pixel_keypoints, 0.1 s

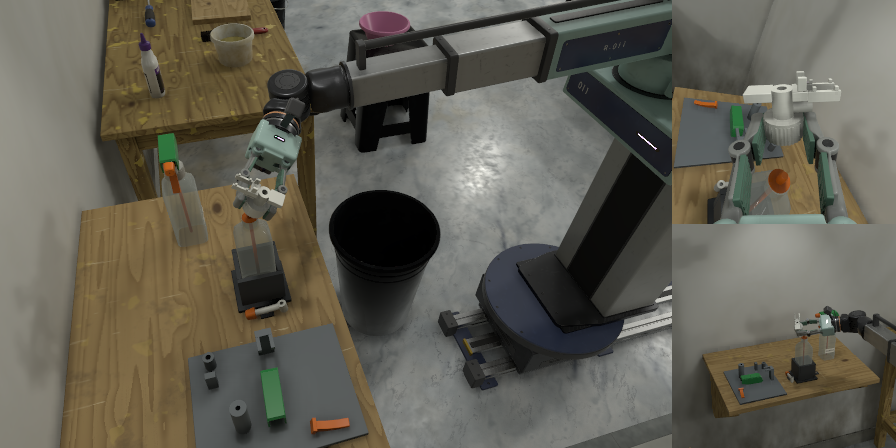R -117 -31 731, -16 82 -55, -88 -38 -30, 34. Camera 1543, 1 -69 -72

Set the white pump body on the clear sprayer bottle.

R438377522429464506401450524
